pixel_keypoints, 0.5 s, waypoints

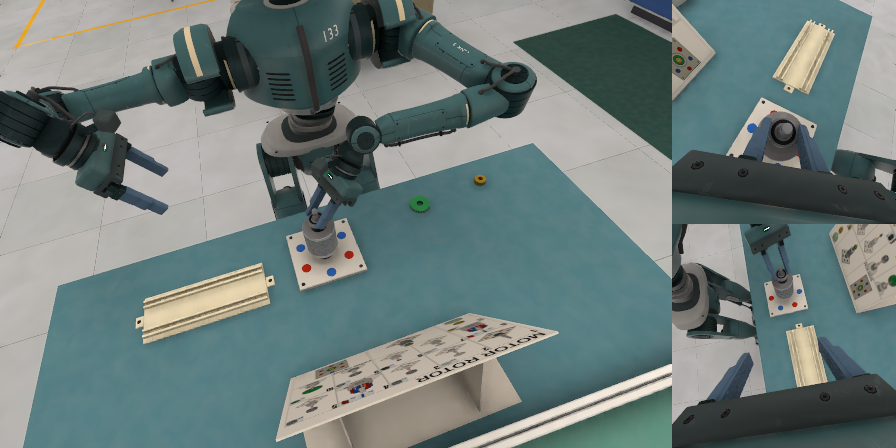R -318 -65 648, 58 38 72, 29 74 -61, 91. L -44 -15 803, -46 77 44, -52 -64 56, 36. Base. Camera 1591, -11 -60 -79

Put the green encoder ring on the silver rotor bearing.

R252393501324415501323477501 L505421499472473505488503492 B500500500
